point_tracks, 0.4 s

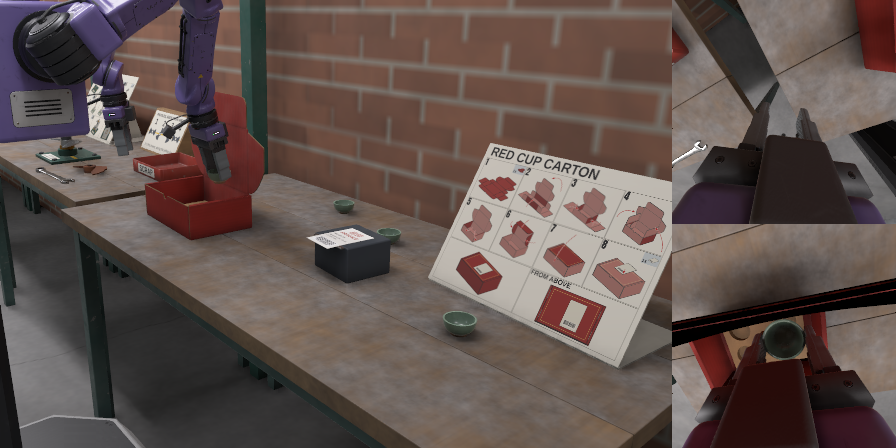R -288 -128 1594, 18 88 44, 61 25 -75, 56. L -583 -208 1803, 9 92 38, 6 38 -92, 40. Base. Camera 509, 2 -95 -31
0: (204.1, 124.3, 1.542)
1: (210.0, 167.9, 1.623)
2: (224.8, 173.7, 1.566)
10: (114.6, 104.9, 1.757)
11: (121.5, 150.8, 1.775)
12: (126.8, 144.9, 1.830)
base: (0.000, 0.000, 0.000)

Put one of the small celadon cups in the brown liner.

0: (205.0, 155.8, 1.564)
1: (211.6, 197.5, 1.642)
2: (224.6, 203.6, 1.592)
10: (114.7, 105.0, 1.757)
11: (121.7, 150.9, 1.775)
12: (126.9, 145.0, 1.830)
